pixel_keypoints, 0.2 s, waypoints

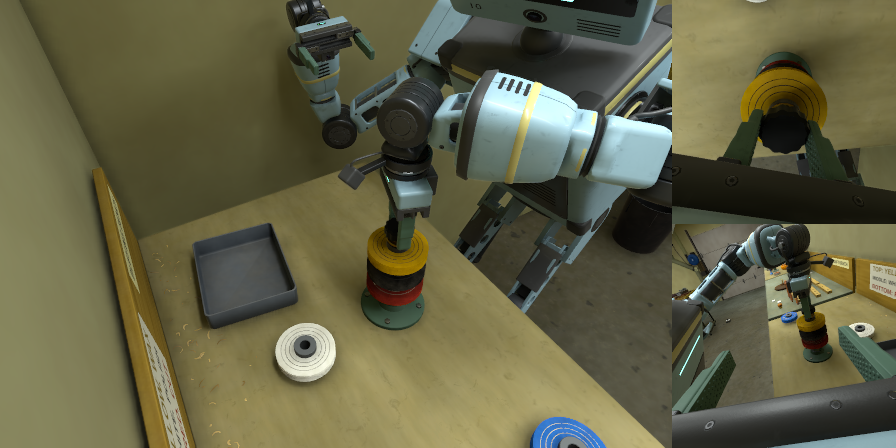R 13 -326 861, 40 72 -57, -92 33 -22, 110. L 102 10 694, 3 73 68, -15 -67 73, 44. Camera 675, -3 -73 -68

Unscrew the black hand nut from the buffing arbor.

R483213500 L568416500550494489573521510
